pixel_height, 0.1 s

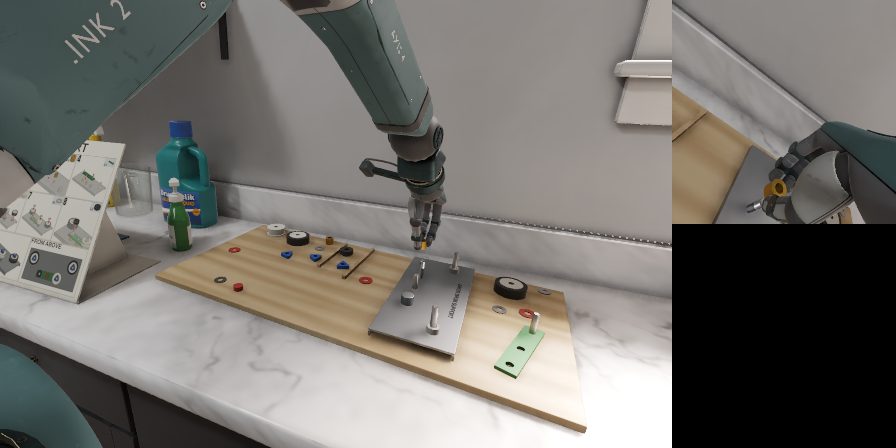R 174 258 642, -1 100 0, 61 0 80, 13, tips 15 31 124, 24 59 125, 7 59 125. Base. Camera 362, 1 34 94, 100 -3 0

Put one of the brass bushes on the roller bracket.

R424248088500500500487t500506498i499497499m500497498 B500500500
